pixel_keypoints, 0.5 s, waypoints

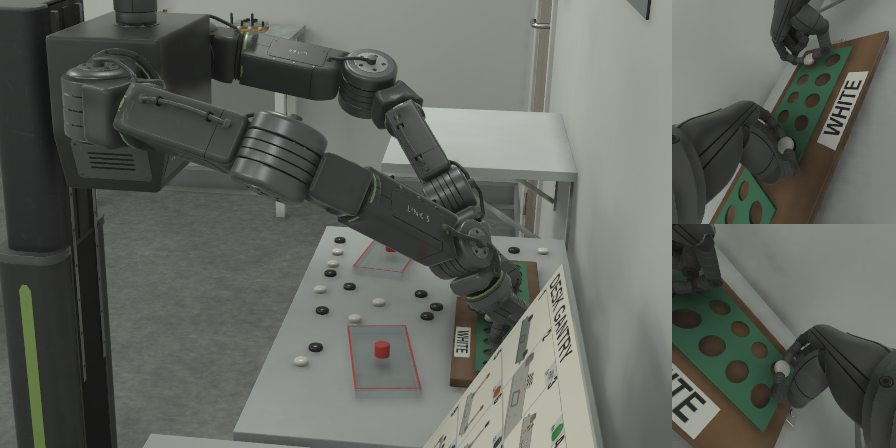R 255 196 1414, -1 94 33, 100 0 3, 9, tips 15 24 90, 15 53 92, 5 38 53, -8 35 48, -18 34 43. L 239 146 1555, -1 94 34, -79 -22 58, 9, tips 15 -23 91, 15 -53 92, 5 -38 53, -9 -36 47, -18 -35 43. Base. Camera 1456, 1 -94 -33

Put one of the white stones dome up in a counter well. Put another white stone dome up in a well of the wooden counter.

R686580498666699498693699499t500496500i500506500m500499503r500500502l500500501 L658523499642628500663638497t499505500i499495500m500500501r500500500l500500501 B500500500
